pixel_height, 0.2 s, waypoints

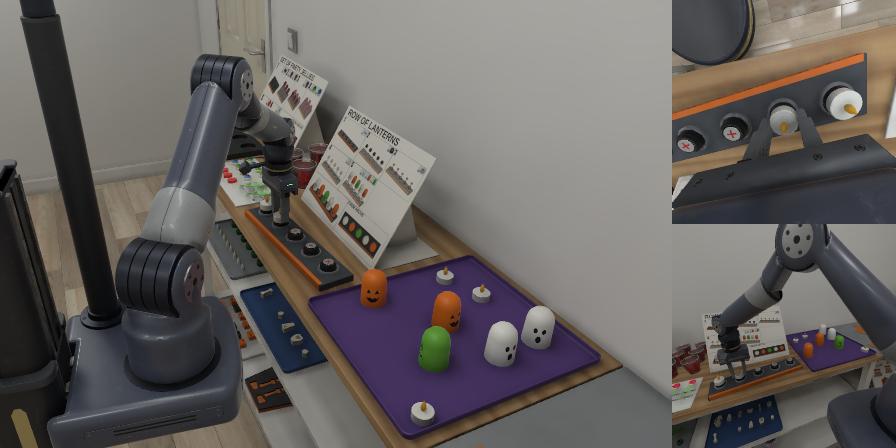R -128 687 1286, 1 100 0, -52 1 85, 37. Base. Camera 738, 1 48 87, 100 -2 0

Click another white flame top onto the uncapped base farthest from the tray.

R280213051500500500510 B500500500
